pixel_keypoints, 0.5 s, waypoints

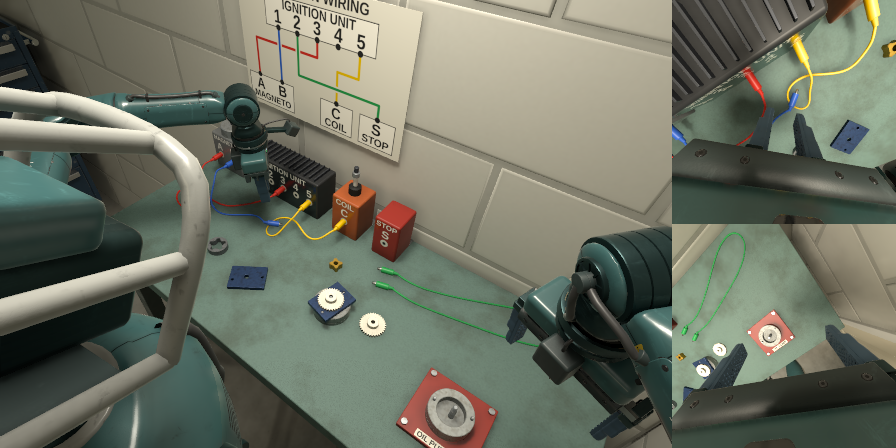R 244 170 450, 13 64 75, 46 63 -62, 110. L -156 -72 886, 8 69 72, 16 70 -70, 29. Base. Camera 665, 3 -71 -70

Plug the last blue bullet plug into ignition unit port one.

R755654501 L426413521434489517436466517 B500500500
